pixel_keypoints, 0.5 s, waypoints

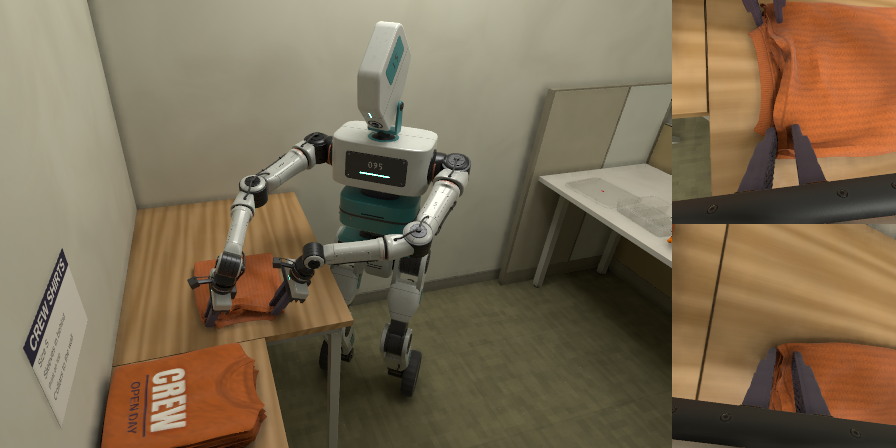R -385 289 1375, -38 69 62, -26 -72 64, 22. L -193 263 1424, -50 67 55, -26 -72 64, 22. Base. Camera 1771, 2 -85 -52

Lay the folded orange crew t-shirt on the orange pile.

R382607499374645506373631499 L455590500437615499439627506 B500500500
